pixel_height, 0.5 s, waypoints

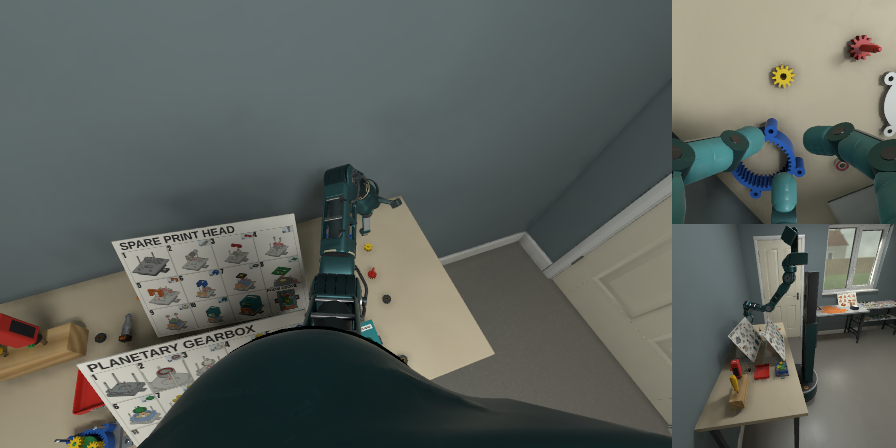R 70 724 499, 3 100 -2, -72 1 -69, 32, tips 0 -25 152, 21 12 152, -22 12 152. Base. Camera 856, 0 82 57, 100 0 0

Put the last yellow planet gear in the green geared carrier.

R368239048502515504499t500501500i500500500m500499500 B500500500
